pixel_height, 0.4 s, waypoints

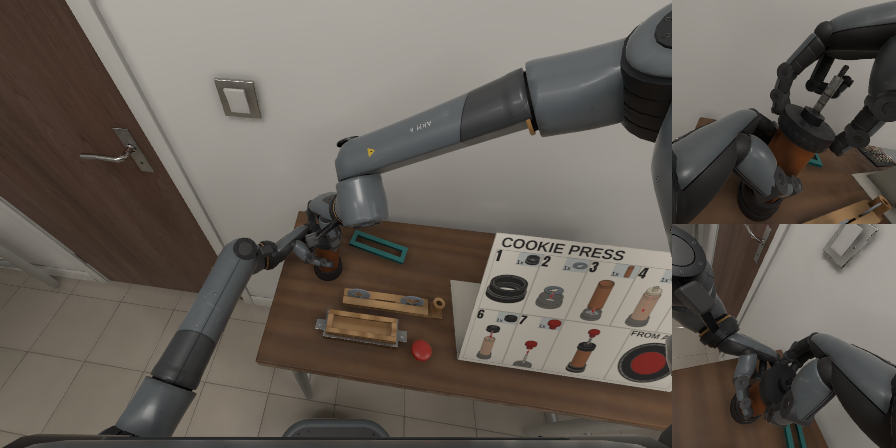R -24 541 387, 1 100 0, -49 1 87, 59, tips 17 8 124, 27 83 125, 6 84 124, -13 40 65. L -13 618 391, 89 43 -15, -18 2 -98, 42, tips 17 -13 123, 26 -69 125, 6 -74 124, -14 -43 56. Base. Head 0 53. Camera 699, 0 79 61, 100 0 0

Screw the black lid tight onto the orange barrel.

R325231158501598501484t501523498i499489499m500488498r500500497 L330250081500500500485t503461490i499518495m499519494r500500500 B500500500
